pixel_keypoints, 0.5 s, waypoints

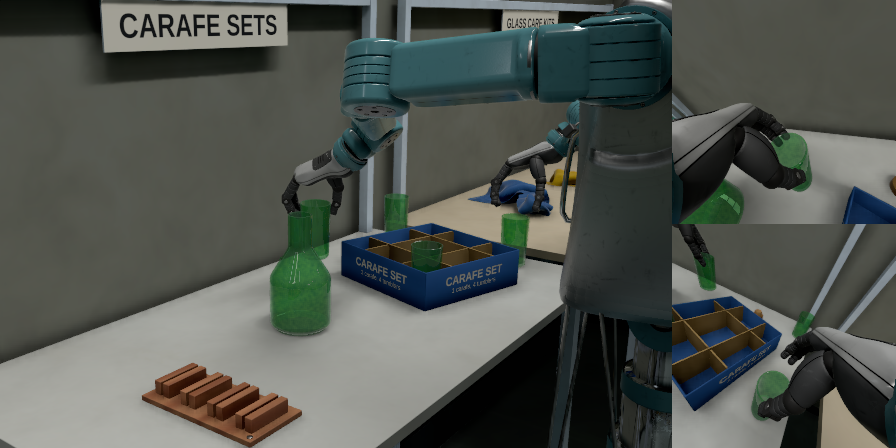R 374 -45 1607, -23 97 -5, -80 -16 58, 74, tips 15 2 125, 21 91 126, 4 91 125. L -40 -29 1446, -2 75 66, 100 0 4, 50, tips 15 -13 124, 21 -78 125, 4 -78 125. Base. Camera 506, 1 -97 -26

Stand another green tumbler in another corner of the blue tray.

R690383500701472499656461501t500499500i500500500m500501500 L524361540538438536510437540t501483498i499511499m500507499 B500500500
